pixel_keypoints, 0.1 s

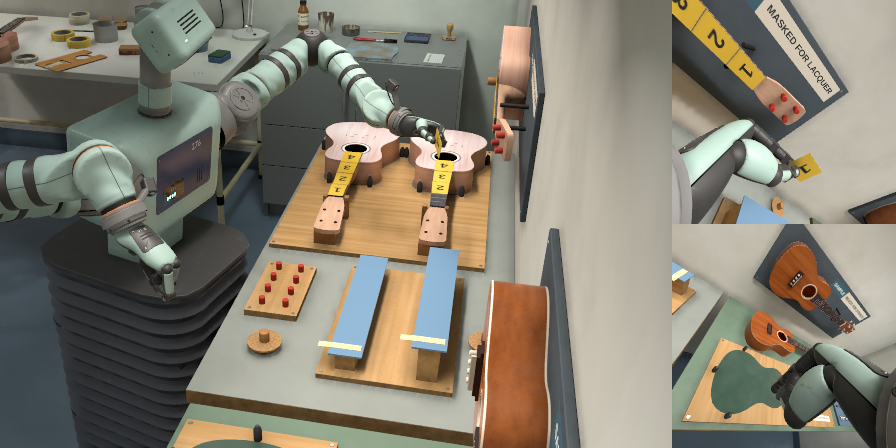R -248 106 1127, -1 87 49, 76 33 -56, 0, tips 17 37 67, 15 39 104, 5 37 62. L 211 -174 1638, 9 46 -88, -96 -18 -20, 0, tips 13 -31 105, 14 -41 105, 6 -37 58. Base. Camera 934, 2 -87 -49

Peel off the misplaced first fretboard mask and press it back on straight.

R320501500t500500500i500502501m500500500 L590350498589381500598385499t500495499i500501500m500500500 B500500500
